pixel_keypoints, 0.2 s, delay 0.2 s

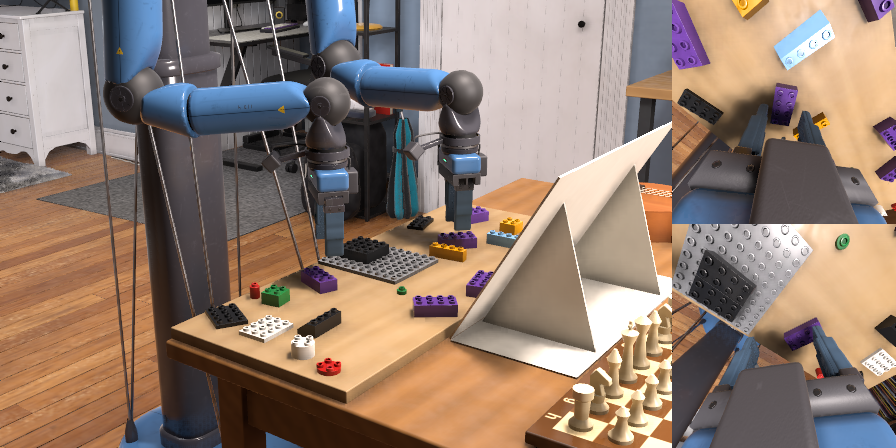R -11 25 1464, 2 95 31, 19 31 -93, 76. L 215 -9 1604, 2 95 31, 16 30 -94, 44. Base. Camera 561, -1 -95 -31

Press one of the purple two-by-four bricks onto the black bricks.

R480434480468531477497556482 L621392500 B500500500
